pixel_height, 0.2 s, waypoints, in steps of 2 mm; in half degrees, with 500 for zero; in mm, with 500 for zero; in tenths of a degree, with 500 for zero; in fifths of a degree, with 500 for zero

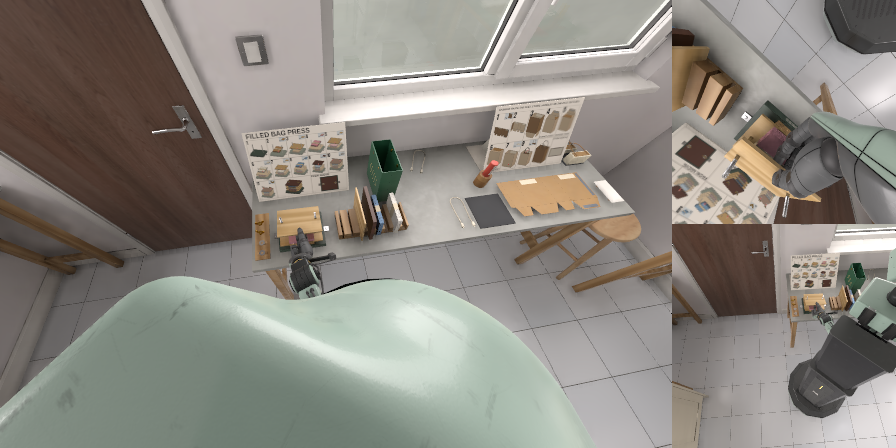R -133 830 440, -26 5 96, -2 100 -6, 5, tips 20 44 149, 31 68 150, 8 68 150, -14 51 67. Base. Head 34 60. Camera 1661, 0 86 50, 100 0 0

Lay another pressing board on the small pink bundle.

R300234415500500500501t500500499i500501500m500501500r500500500 B500500500
